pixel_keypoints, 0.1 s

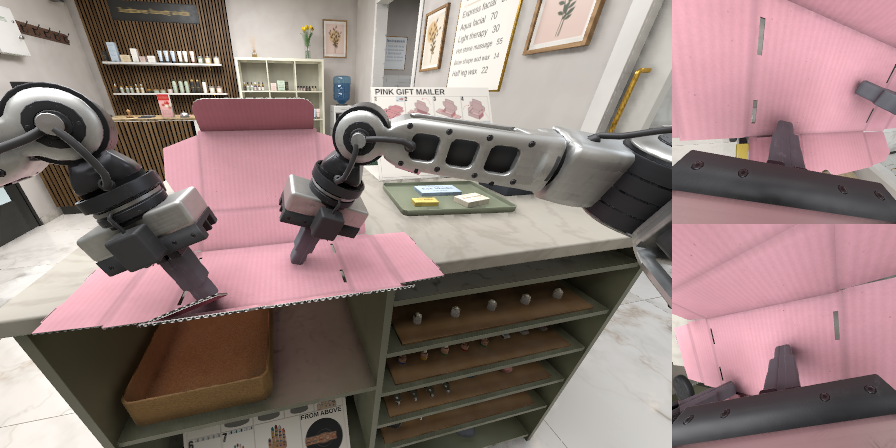R -59 49 402, -43 74 52, 88 22 42, 0. L -165 85 321, 33 81 48, 93 -37 -2, 0. Base. Head -12 27. Camera 1122, 0 -89 -45

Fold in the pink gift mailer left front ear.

R493462514455549509470553514 L306465572376571567360582568 B500500500
